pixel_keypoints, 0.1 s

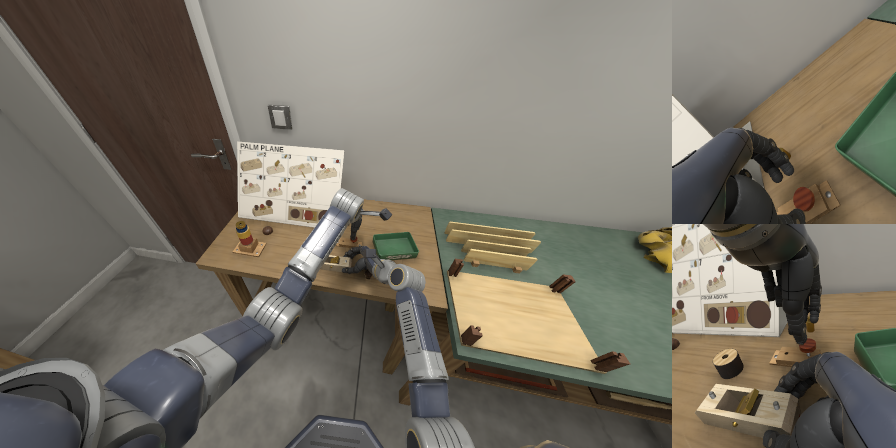R 35 134 740, -71 40 57, 18 -68 71, 32, tips 16 25 124, 24 72 125, 6 72 125, -10 43 56, -22 41 51. L 64 26 782, 0 72 70, -19 68 -70, 35, tips 15 -22 124, 24 -72 125, 6 -73 125, -10 -40 66, -21 -39 59. Base. Head 6 43. Camera 626, 0 -73 -68

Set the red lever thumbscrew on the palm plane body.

R539542502509567509511553495t503532488i498483495m499484494r500500500l501500501 L519476519516521520518507511t500495499i500503499m500503499r500500499l500500499 B500500500 E500500
